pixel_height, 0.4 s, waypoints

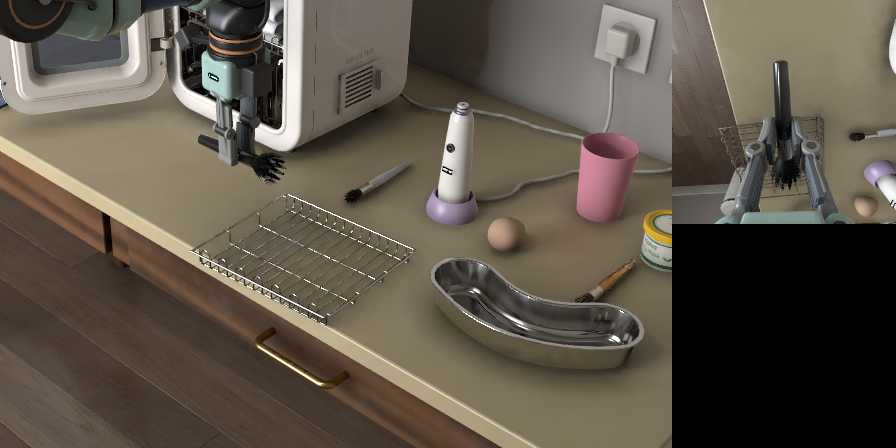R -99 678 1236, 0 100 1, 69 -1 73, 16. Camera 778, 2 54 84, 100 -4 0

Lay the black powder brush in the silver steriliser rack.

R291195084499500499484
